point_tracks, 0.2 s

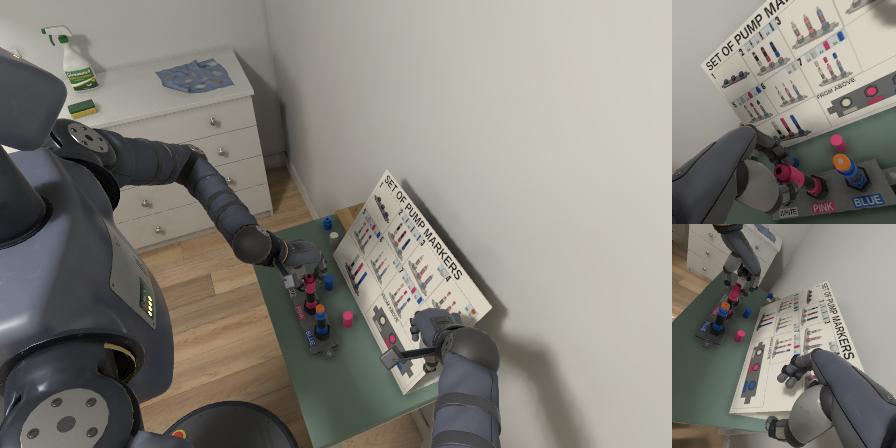R 160 231 772, 3 68 73, -8 -73 68, 45, tips 15 16 124, 23 77 125, 6 77 125, -10 40 66, -22 40 60. L -61 131 977, 3 68 73, -79 46 -40, 19, tips 15 -30 124, 24 -64 126, 7 -65 125, -10 -40 65, -21 -39 59. Camera 929, -3 -68 -73
0: (431.7, 315.4, 0.684)
1: (426.7, 366.8, 0.750)
2: (418.8, 333.4, 0.795)
3: (0.015, 0.016, 0.124)
4: (0.023, 0.077, 0.125)
5: (0.006, 0.077, 0.125)
6: (-0.010, 0.040, 0.066)
7: (-0.022, 0.040, 0.060)
10: (304.1, 246.7, 0.889)
11: (301.4, 284.3, 0.969)
12: (315.4, 275.5, 0.984)
13: (0.015, -0.030, 0.124)
14: (0.024, -0.064, 0.126)
15: (0.007, -0.065, 0.125)
16: (-0.010, -0.040, 0.065)
17: (-0.021, -0.039, 0.059)

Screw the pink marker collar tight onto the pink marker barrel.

0: (431.7, 315.5, 0.684)
1: (426.7, 366.9, 0.750)
2: (418.8, 333.4, 0.795)
4: (0.024, 0.076, 0.125)
6: (-0.010, 0.040, 0.065)
7: (-0.021, 0.039, 0.059)
10: (304.2, 246.7, 0.889)
11: (304.2, 282.4, 0.972)
12: (312.6, 277.4, 0.981)
13: (0.017, -0.047, 0.119)
14: (0.023, -0.056, 0.124)
15: (0.006, -0.057, 0.122)
16: (-0.010, -0.040, 0.063)
17: (-0.021, -0.039, 0.056)
